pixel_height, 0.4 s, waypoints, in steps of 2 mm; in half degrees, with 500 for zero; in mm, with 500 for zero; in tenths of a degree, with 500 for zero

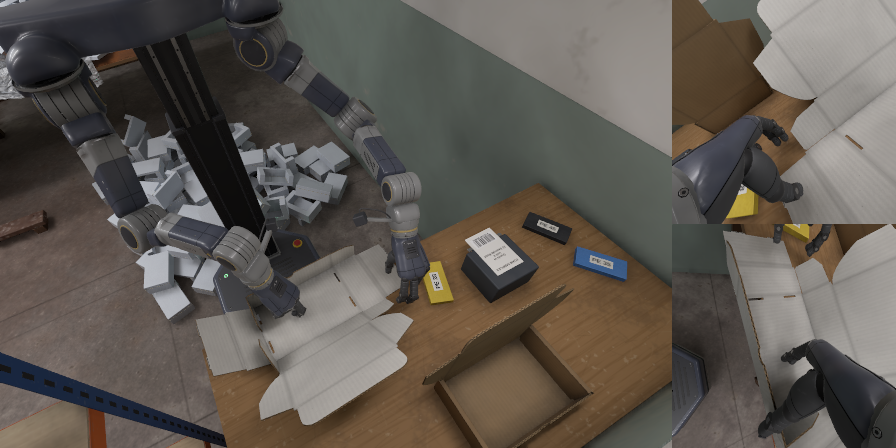R -204 766 363, -38 92 14, 86 40 -32, 95, tips 17 -13 123, 23 95 127, 6 99 125, -10 41 60, -21 41 54. L 83 763 393, -17 98 -5, -33 -1 95, 66, tips 15 -5 124, 24 -85 125, 6 -86 125, -10 -40 66, -22 -39 59. Base. Camera 1643, -6 79 61, 100 8 0

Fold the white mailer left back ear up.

R276300435502500502485t498509503i501503499m500499501r499500499l501500501 L385296433500501499496t500497500i500501500m500502500r500499500l501500499 B500500500
